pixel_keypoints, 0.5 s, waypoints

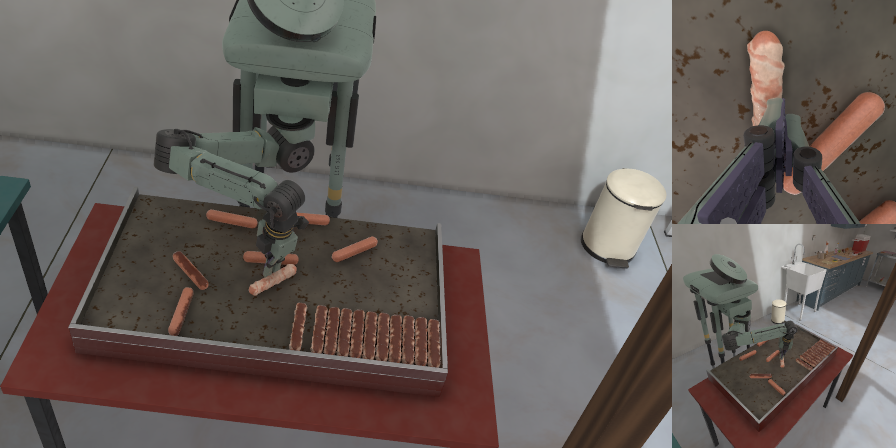R -158 104 1686, -19 63 75, -63 -67 40, 0. Base. Camera 1284, 9 -73 -68

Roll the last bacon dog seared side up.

R444528500442579500435566501 B500500500
